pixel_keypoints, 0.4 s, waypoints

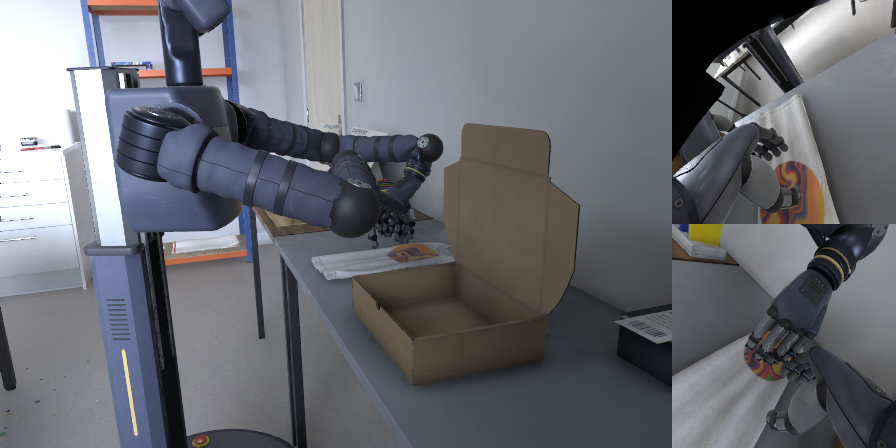R 123 38 1248, 7 96 28, 87 -19 45, 53, tips 15 13 125, 21 80 125, 4 81 125, -12 82 122, -28 83 109. L 150 11 1344, 6 96 29, 87 -20 46, 53, tips 15 -13 124, 21 -81 125, 4 -81 125, -13 -82 122, -27 -83 109. Base. Camera 433, -4 -97 -25

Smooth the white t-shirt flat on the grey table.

R557455517542530518572523510t500500500i500501500m500500500r500500500l500500500 L546445510561510504533515511t500500500i500500500m500500500r500500500l500499500 B500500500
